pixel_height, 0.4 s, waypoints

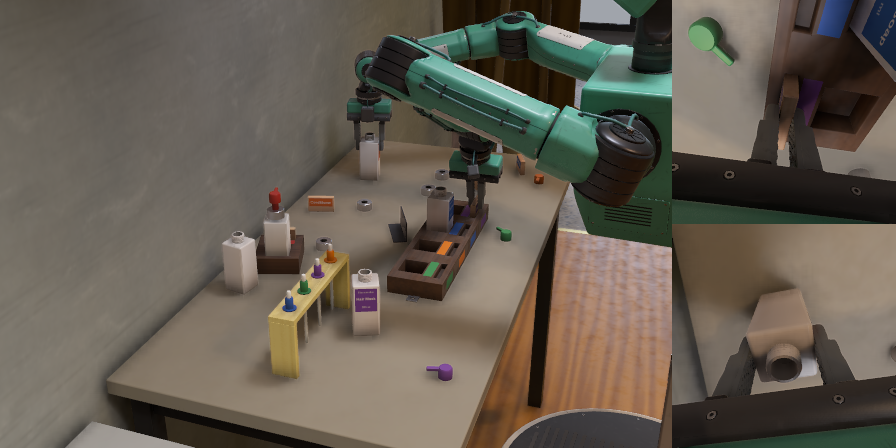R 66 776 2133, 0 100 0, 99 0 -16, 49. L 298 803 1810, 8 98 20, -93 0 37, 10. Base. Camera 867, -1 43 91, 100 3 0

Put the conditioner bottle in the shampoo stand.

R369144090500500500490 L475204056500500500490 B500500500
